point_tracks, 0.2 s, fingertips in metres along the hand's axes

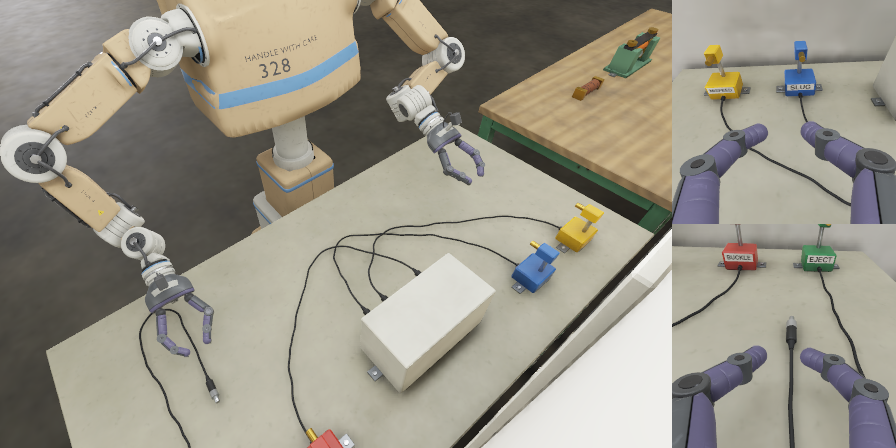R -280 238 765, 53 83 -19, -82 45 -35, 28, tips 0 -23 146, 0 22 146. L 333 -119 935, 58 80 -17, -79 48 -38, 27, tips 0 22 146, 0 -22 147. Base. Camera 775, -4 -66 -75
0: (167.3, 290.8, 0.787)
1: (205.5, 336.1, 0.773)
2: (182.6, 349.4, 0.756)
3 thumb: (0.000, -0.023, 0.146)
4 index: (0.000, 0.022, 0.146)
10: (441.3, 136.5, 0.955)
11: (465.6, 178.4, 0.926)
12: (478.3, 169.9, 0.944)
13 thumb: (0.000, 0.022, 0.146)
14 index: (0.000, -0.022, 0.147)
base: (0.000, 0.000, 0.000)

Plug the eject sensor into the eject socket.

0: (160.8, 293.6, 0.787)
1: (198.9, 339.0, 0.773)
2: (175.6, 352.5, 0.756)
4 index: (0.000, 0.022, 0.147)
10: (441.4, 136.5, 0.955)
11: (465.7, 178.4, 0.926)
12: (478.4, 169.9, 0.944)
